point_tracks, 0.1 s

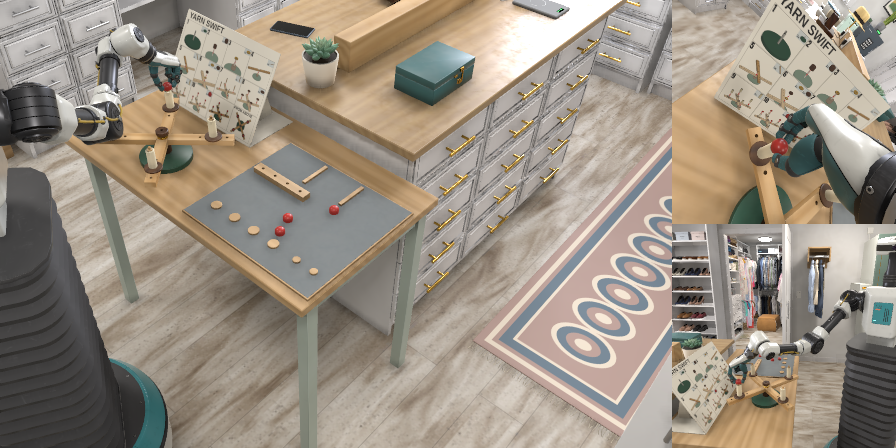R -513 -423 2074, -2 73 69, 66 -51 55, 22, tips 14 27 125, 24 64 125, 6 64 126, -10 43 56, -22 42 51. Base. Camera 2088, 2 -73 -69
0: (159.4, 47.5, 1.991)
1: (160.2, 86.0, 2.062)
2: (171.2, 80.5, 2.085)
3: (0.014, 0.027, 0.125)
4: (0.024, 0.064, 0.125)
5: (0.006, 0.064, 0.126)
6: (-0.010, 0.043, 0.056)
7: (-0.022, 0.042, 0.051)
base: (0.000, 0.000, 0.000)

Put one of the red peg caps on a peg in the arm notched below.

0: (158.8, 44.7, 1.985)
1: (158.8, 83.8, 2.055)
2: (171.5, 77.5, 2.081)
3: (0.014, 0.023, 0.125)
4: (0.024, 0.068, 0.125)
5: (0.006, 0.068, 0.126)
6: (-0.010, 0.043, 0.055)
7: (-0.021, 0.041, 0.052)
